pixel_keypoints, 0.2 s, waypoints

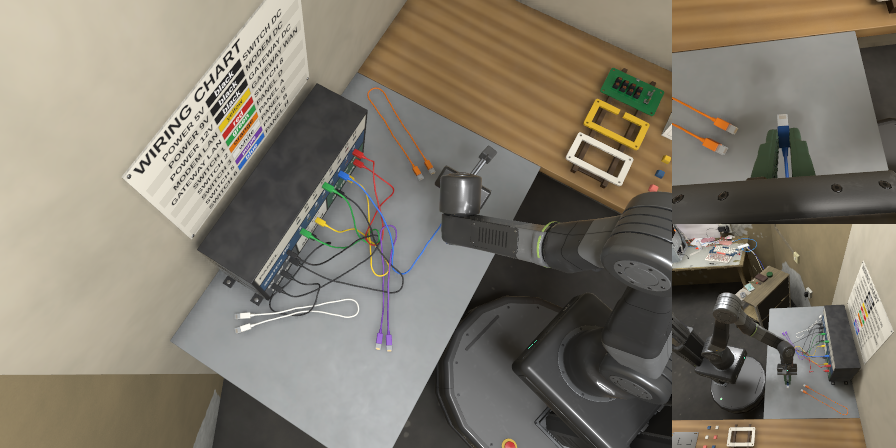R 300 -93 1110, 29 -15 95, 84 52 -17, 12. Base. Camera 1878, -1 -30 -95

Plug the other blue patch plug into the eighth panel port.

R616442475609430478617433481 B500500500
